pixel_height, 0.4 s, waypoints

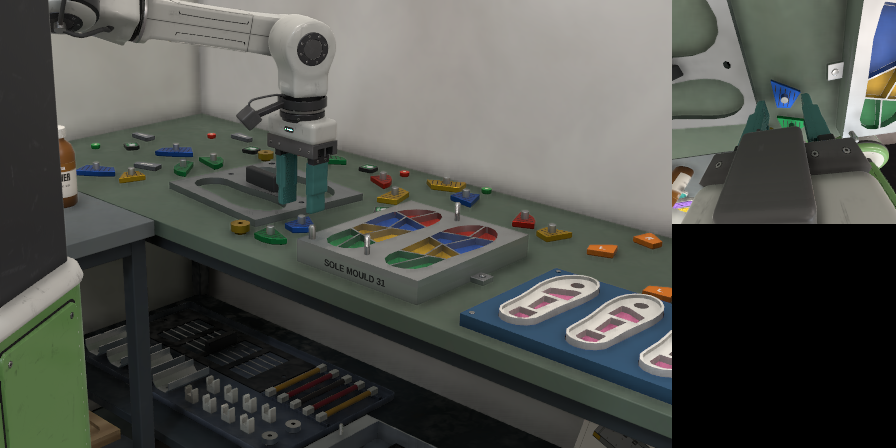R -43 486 1493, -1 100 0, 71 0 -71, 48. Base. Camera 531, 0 33 94, 100 -1 0

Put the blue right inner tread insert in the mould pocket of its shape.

R300211025500500500474 B500500500
